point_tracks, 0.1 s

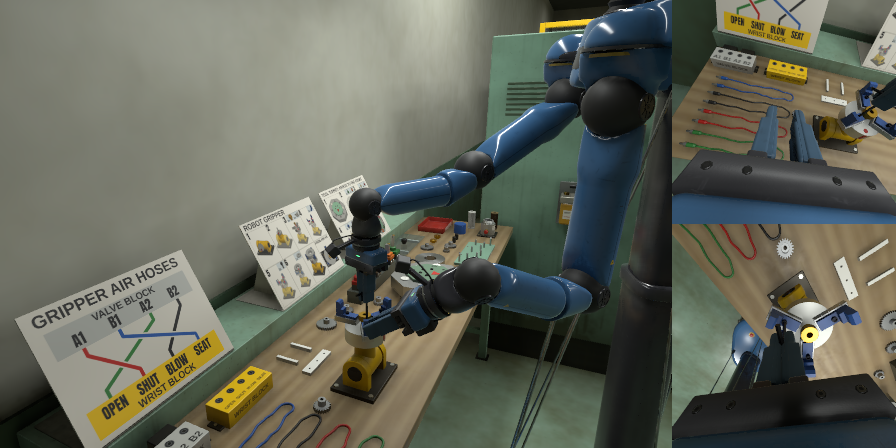R 72 170 1071, 2 96 29, -63 -21 75, 4. L 74 198 868, -73 46 51, 43 -27 86, 20. Base. Camera 1542, -3 -96 -29
0: (365.1, 247.1, 1.037)
1: (368.9, 296.5, 1.062)
2: (361.8, 293.1, 1.080)
10: (425.3, 302.7, 0.807)
11: (377.2, 321.4, 0.885)
12: (369.9, 331.1, 0.851)
base: (0.000, 0.000, 0.000)

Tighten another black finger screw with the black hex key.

0: (365.3, 244.3, 1.035)
1: (368.6, 293.5, 1.063)
2: (362.5, 290.9, 1.077)
10: (425.0, 302.8, 0.807)
11: (377.0, 321.5, 0.885)
12: (369.6, 331.2, 0.851)
